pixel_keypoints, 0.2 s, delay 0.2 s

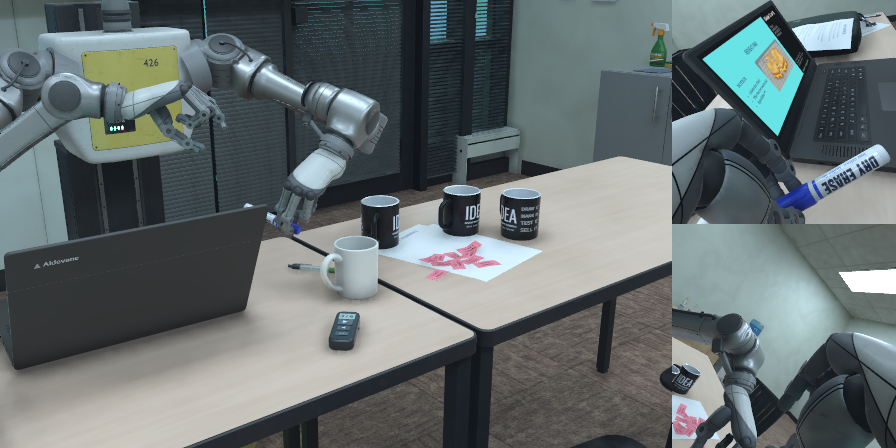R -216 -151 1276, 68 65 34, 72 -68 -13, 21, tips 14 25 134, 17 77 136, 7 47 81, -11 44 71. L -85 -1 1369, -30 84 44, 42 -30 86, 12, tips 16 -35 134, 26 -63 136, 6 -63 134, -11 -45 62. Camera 551, -2 -95 -32

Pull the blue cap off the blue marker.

R335297521381382512397352517t499500500i500500500m500501500r500500500 L493393476461468474458473481t503471489i497515494m500511495r500498498
